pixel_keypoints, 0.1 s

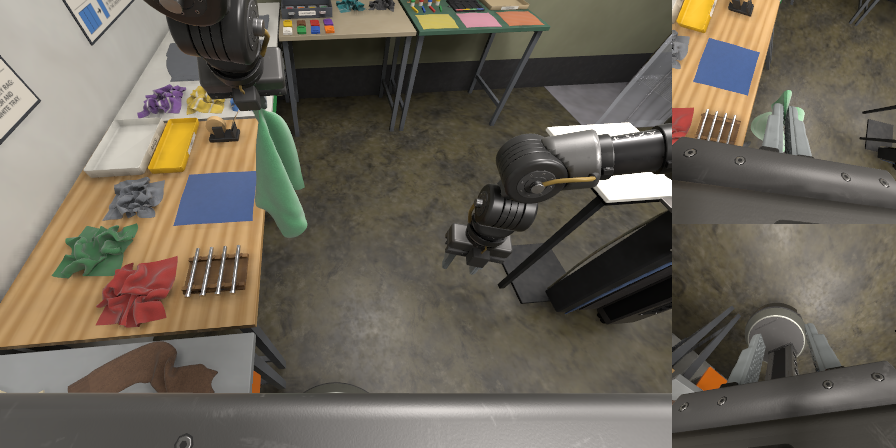R 281 95 643, 0 59 81, 97 19 -13, 50. L -136 -215 496, -7 -4 100, 99 -10 7, 5. Base. Head 0 54. Camera 1618, 0 -58 -81

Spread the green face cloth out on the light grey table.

R643516503605555502637564502 L403263506427315504416317505 B500500524 E500500
